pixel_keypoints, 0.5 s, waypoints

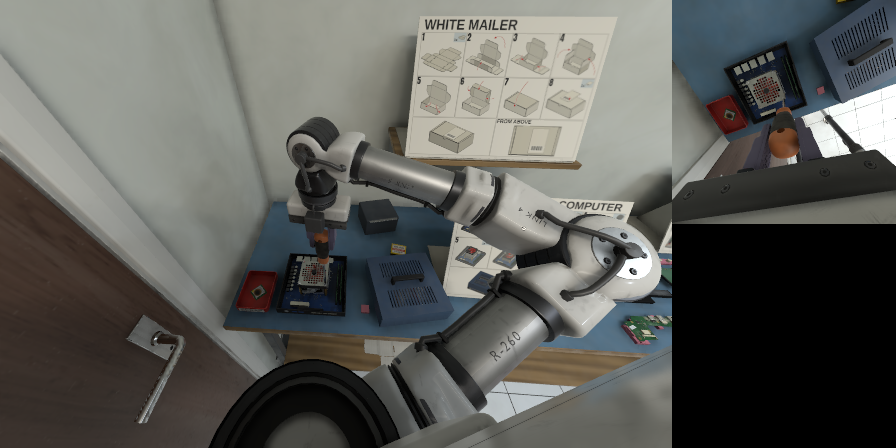R -30 40 493, 1 71 71, 98 13 -15, 31. Base. Head -16 45. Camera 620, 0 -71 -71

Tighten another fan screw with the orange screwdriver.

R480462498478534466490516531 E500500
